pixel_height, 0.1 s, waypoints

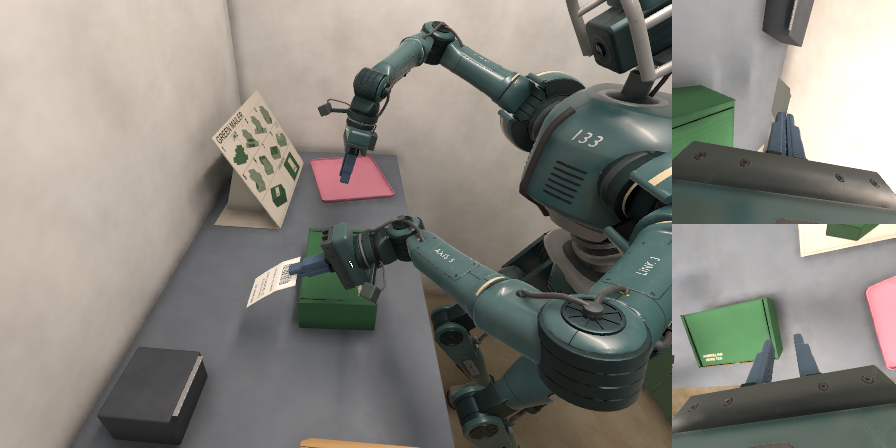R 28 410 775, -24 97 -9, -2 9 100, 28. L -63 455 489, -91 41 4, -41 -91 2, 0. Base. Camera 615, 1 58 81, 100 -2 0

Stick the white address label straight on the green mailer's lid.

R330186195506502483500 L333243157500500499500 B500500500
